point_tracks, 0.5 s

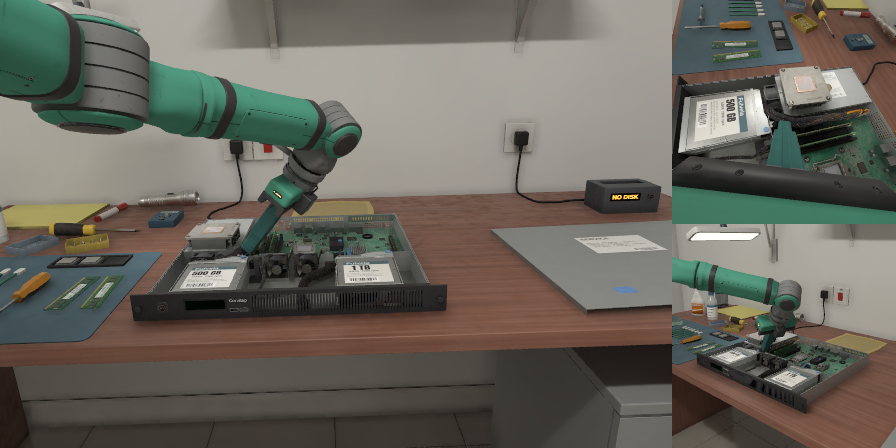R -158 39 928, -56 70 44, 32 -30 90, 0. Camera 1126, -3 -95 -30
0: (283.3, 197.2, 0.875)
1: (247.2, 245.7, 0.919)
2: (252.3, 242.0, 0.937)

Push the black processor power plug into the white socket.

0: (281.9, 205.4, 0.877)
1: (246.1, 253.9, 0.920)
2: (251.3, 250.2, 0.938)
